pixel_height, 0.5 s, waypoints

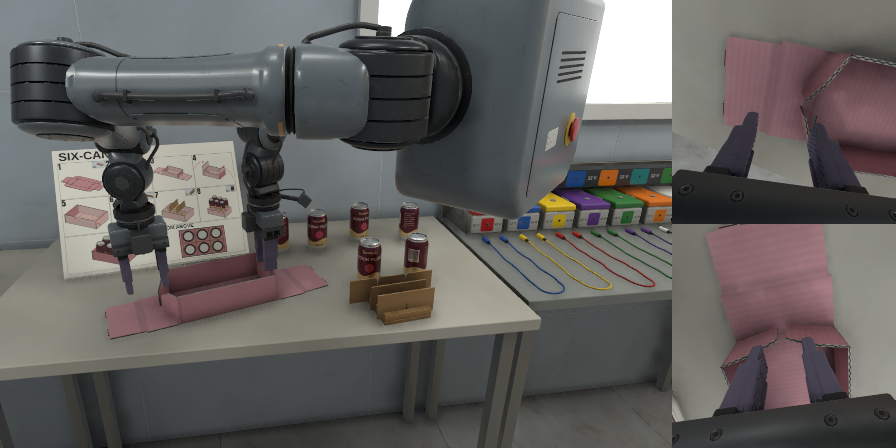R -145 444 914, 0 100 0, 48 0 -88, 37. L -355 431 785, 2 100 1, 88 -2 48, 52. Base. Camera 511, 1 36 93, 100 -2 0

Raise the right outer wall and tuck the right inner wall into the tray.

R265263058500500500501 L138315023499500501480
